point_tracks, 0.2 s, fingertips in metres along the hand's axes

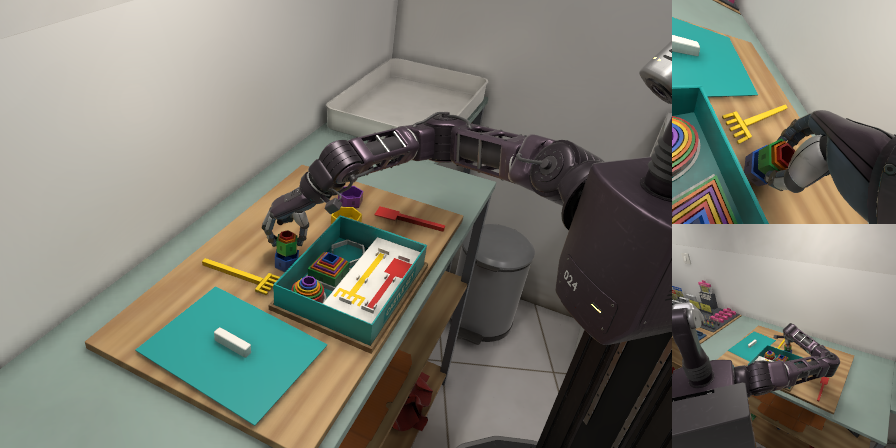R -97 32 1140, -5 81 58, -100 -7 1, 34, tips 12 15 104, 20 62 105, 5 62 105, -8 36 47, -18 35 42. Base. Camera 773, 5 -81 -58
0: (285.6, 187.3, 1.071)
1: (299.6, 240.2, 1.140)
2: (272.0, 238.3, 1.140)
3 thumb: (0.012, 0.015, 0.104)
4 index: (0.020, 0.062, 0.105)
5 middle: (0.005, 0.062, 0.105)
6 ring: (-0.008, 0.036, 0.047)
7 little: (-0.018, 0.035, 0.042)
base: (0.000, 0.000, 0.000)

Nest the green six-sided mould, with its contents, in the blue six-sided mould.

0: (285.9, 189.6, 1.075)
1: (296.0, 241.9, 1.144)
2: (276.1, 240.6, 1.144)
3 thumb: (0.013, 0.027, 0.102)
4 index: (0.019, 0.055, 0.103)
5 middle: (0.005, 0.056, 0.103)
